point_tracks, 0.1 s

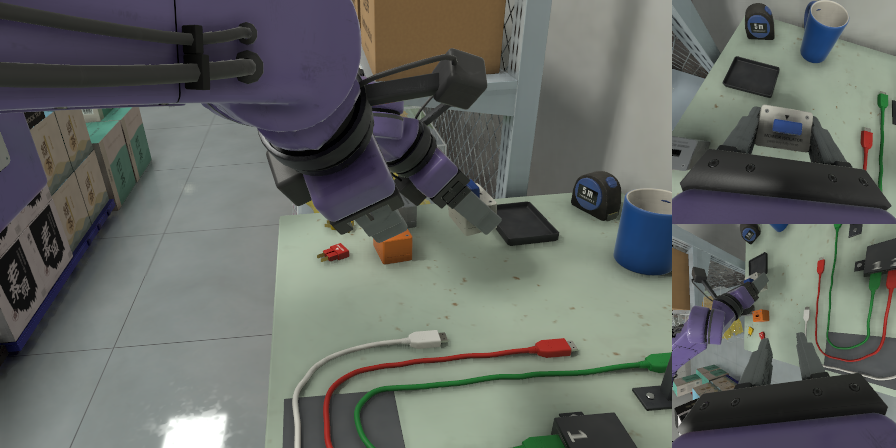R 35 -17 447, 33 34 88, 31 84 -44, 36. L 187 -22 718, 71 50 49, 22 50 -84, 64. Camera 439, -6 -87 -49
0: (326.7, 132.6, 0.342)
1: (365.5, 176.1, 0.460)
2: (388.5, 231.0, 0.435)
10: (416.8, 156.5, 0.660)
11: (488.3, 222.5, 0.683)
12: (461.3, 192.7, 0.753)

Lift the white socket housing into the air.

0: (326.9, 131.8, 0.342)
1: (365.8, 175.5, 0.460)
2: (388.8, 230.4, 0.435)
10: (401.8, 159.3, 0.662)
11: (479.6, 217.4, 0.681)
12: (461.5, 187.7, 0.741)
